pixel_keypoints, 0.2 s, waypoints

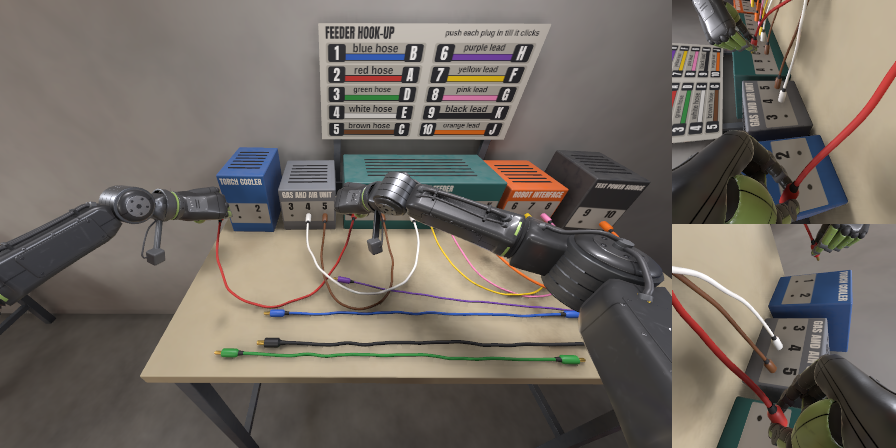R 51 -29 677, 22 16 96, -95 -19 25, 3, tips 14 34 124, 17 59 125, 7 45 63, -11 43 56, -22 42 51. L -305 -21 667, -17 9 98, -97 18 -18, 3, tips 15 -34 123, 17 -58 125, 6 -45 63, -10 -43 56, -22 -42 51. Base. Camera 516, 0 -79 -62

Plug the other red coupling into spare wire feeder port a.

R517465510520480516515480509t504526488i504473487m500500500r500500500l500500500 L387471509402485512407484507t504474488i504526487m500500500r500500500l501501501 B500500500
